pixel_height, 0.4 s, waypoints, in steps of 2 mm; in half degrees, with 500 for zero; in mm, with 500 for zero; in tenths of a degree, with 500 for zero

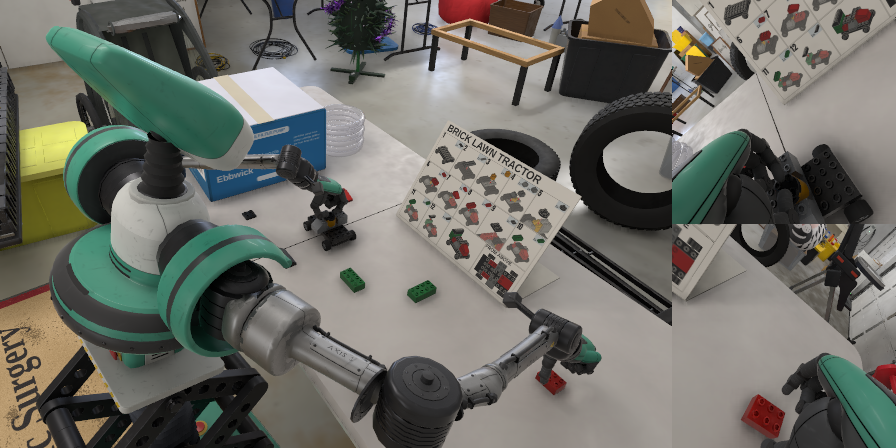R 446 841 615, 0 100 -2, 84 1 54, 35, tips 15 13 124, 15 81 126, 6 43 74, -10 40 66, -22 39 60. L -5 828 1090, 1 100 0, -84 1 -54, 2, tips 18 -34 105, 18 -59 106, 6 -43 74, -10 -40 66, -21 -39 60. Base. Camera 1629, 1 62 79, 100 -1 0

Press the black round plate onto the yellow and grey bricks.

R555369392500500500492t500506500i500495500m500500499r500500500l500501500 L328217398500500502517t499513503i497486504m500500500r500500499l500500500 B500500500
